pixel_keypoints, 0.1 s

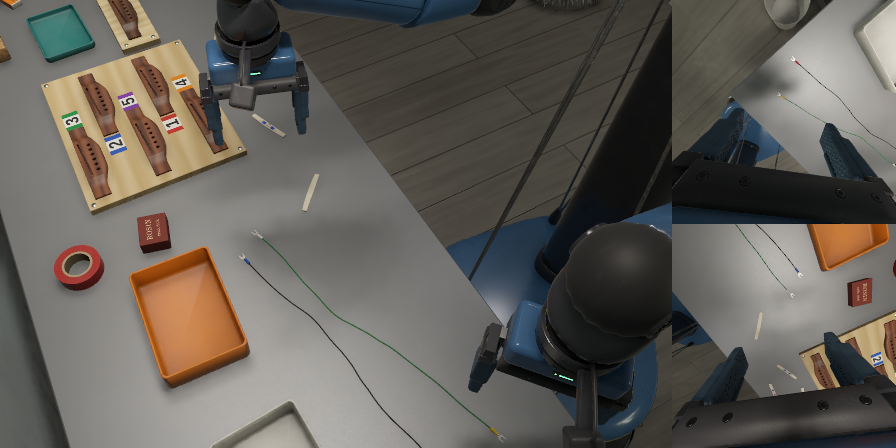R -97 -124 787, -2 57 82, -98 15 -12, 94. L 187 162 595, -2 57 82, -93 -30 19, 94. Base. Camera 1557, 1 -56 -83

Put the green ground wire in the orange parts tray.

R414236502467342501378359501 L735670501636716500753779500
